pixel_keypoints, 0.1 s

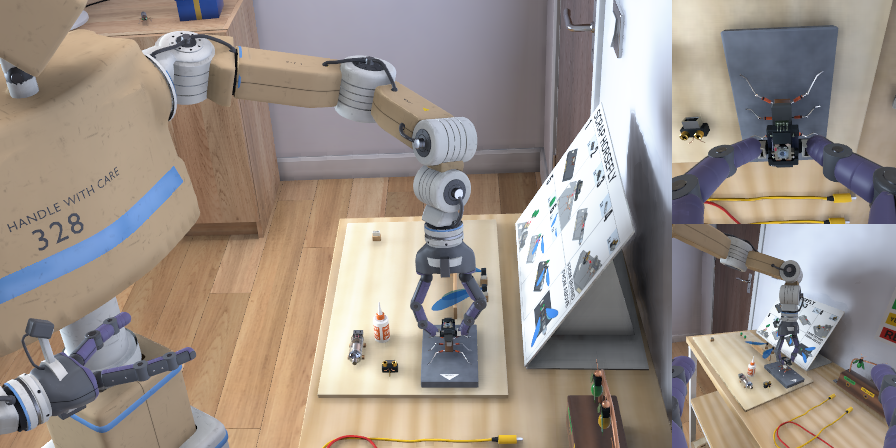R -226 139 1126, 73 -37 57, 66 20 -72, 126, tips 0 -74 146, 0 74 147. L 179 165 1474, 8 94 34, 99 -3 -15, 32, tips 0 24 145, 0 -24 146. Base. Camera 1030, -10 -84 -54

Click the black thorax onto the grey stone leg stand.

R227737500286643500347695500 L607553500623655502599656500t500471487i500544476 B500500500
